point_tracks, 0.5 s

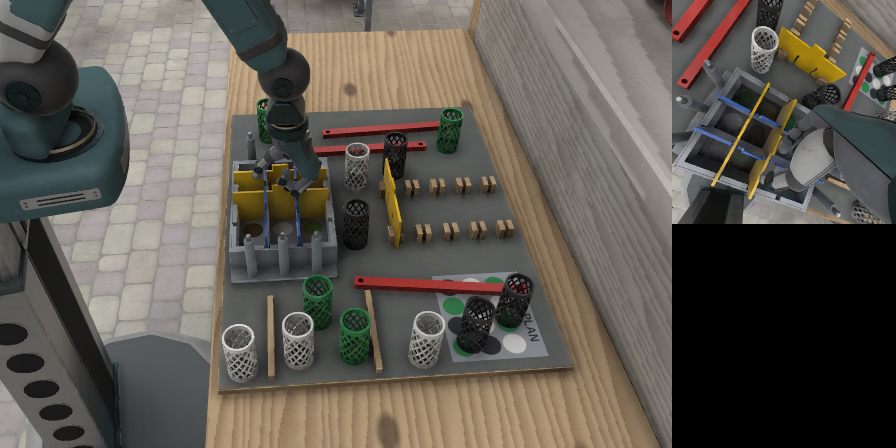R -106 -67 1085, -60 49 64, 79 52 34, 19, tips 18 13 124, 19 51 107, 6 43 72. Base. Camera 843, 2 -70 -71
0: (313.5, 145.0, 1.009)
1: (264.4, 178.2, 1.079)
2: (282.8, 190.3, 1.092)
3: (0.018, 0.013, 0.124)
4: (0.019, 0.051, 0.107)
5: (0.006, 0.043, 0.072)
base: (0.000, 0.000, 0.000)

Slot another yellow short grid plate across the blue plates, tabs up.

0: (313.0, 145.2, 1.008)
1: (268.2, 181.2, 1.081)
2: (278.0, 187.7, 1.089)
3: (0.010, 0.031, 0.124)
5: (0.006, 0.044, 0.072)
